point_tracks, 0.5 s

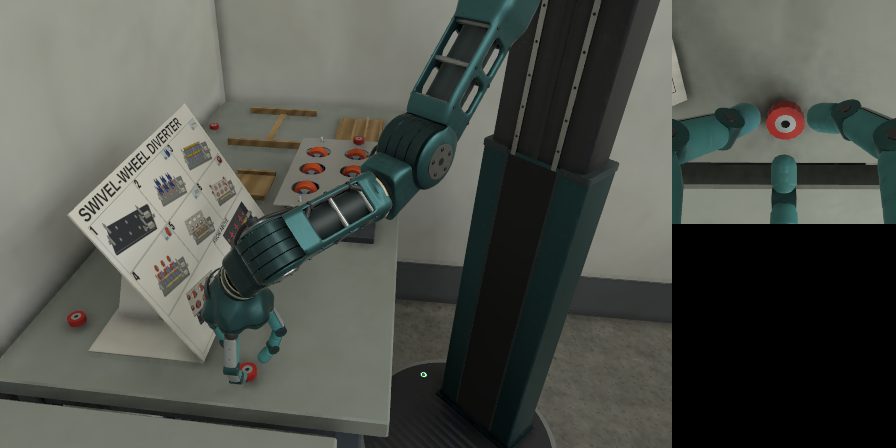R -135 202 776, -1 84 55, 80 33 -50, 37, tips 0 -27 152, 23 13 153, -23 14 152. Base. Camera 632, 1 -84 -55
0: (236.8, 297.4, 0.711)
1: (231.1, 349.7, 0.791)
2: (258.3, 367.5, 0.762)
3: (0.000, -0.027, 0.152)
4: (0.023, 0.013, 0.153)
5: (-0.023, 0.014, 0.152)
base: (0.000, 0.000, 0.000)

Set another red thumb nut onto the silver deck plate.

0: (238.9, 308.3, 0.722)
1: (233.0, 358.9, 0.802)
2: (259.3, 376.4, 0.774)
3: (0.000, -0.026, 0.153)
4: (0.022, 0.012, 0.153)
5: (-0.023, 0.013, 0.153)
